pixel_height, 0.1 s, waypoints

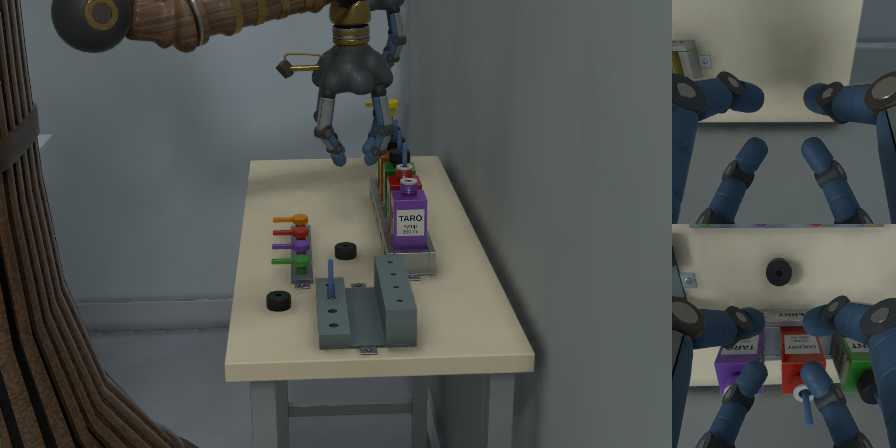R 24 468 1668, 2 100 3, 68 -3 73, 50, tips 0 -34 179, 34 0 179, 0 35 179, -35 0 179. L 71 408 2150, -1 100 0, -73 0 68, 50, tips 0 35 178, 35 0 178, 0 -35 178, -35 1 178. Base. Camera 656, 0 34 94, 100 1 0

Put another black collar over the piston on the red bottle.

R345177142499500501501t500500500i501500500m500500500r499500500 L372060247501500500501t500500500i501500500m500500500r500500500 B500500500
